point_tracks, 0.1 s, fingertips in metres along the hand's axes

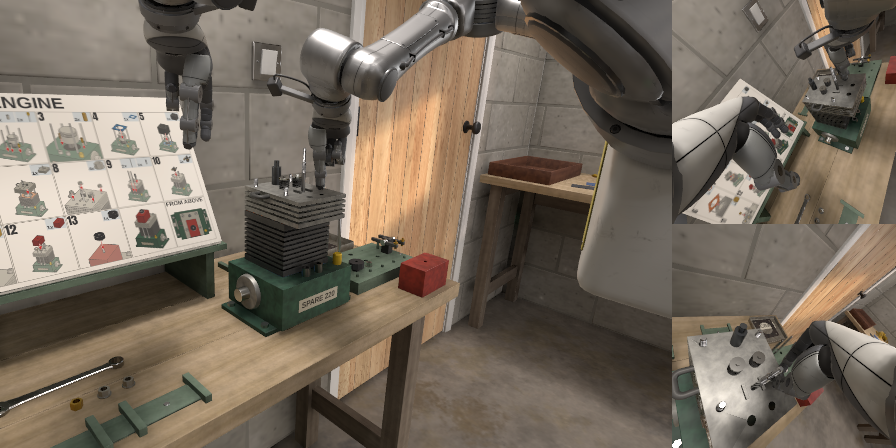R -27 -83 825, -7 96 29, 10 -28 95, 2, tips 16 37 134, 17 62 135, 7 49 68, -11 46 60. L -191 -123 598, -6 95 29, 20 30 -93, 66, tips 12 -10 134, 26 -92 135, 7 -92 135, -11 -44 71. Base. Camera 422, 6 -95 -29
0: (324.3, 112.9, 0.790)
1: (319.7, 179.6, 0.814)
2: (321.2, 177.5, 0.835)
3 thumb: (0.016, 0.037, 0.134)
4 index: (0.017, 0.062, 0.135)
5 middle: (0.007, 0.049, 0.068)
6 ring: (-0.011, 0.046, 0.060)
10: (192.0, 37.9, 0.563)
11: (191.7, 136.6, 0.558)
12: (197.9, 129.6, 0.639)
13 thumb: (0.012, -0.010, 0.134)
14 index: (0.026, -0.092, 0.135)
15 middle: (0.007, -0.092, 0.135)
16 ring: (-0.011, -0.044, 0.071)
base: (0.000, 0.000, 0.000)

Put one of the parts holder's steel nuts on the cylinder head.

0: (323.7, 113.5, 0.790)
1: (320.3, 180.3, 0.815)
2: (320.5, 177.9, 0.836)
4 index: (0.017, 0.063, 0.135)
10: (192.2, 37.9, 0.563)
11: (191.7, 136.5, 0.558)
12: (198.0, 129.6, 0.639)
13 thumb: (0.012, -0.009, 0.134)
14 index: (0.026, -0.091, 0.135)
16 ring: (-0.011, -0.043, 0.071)
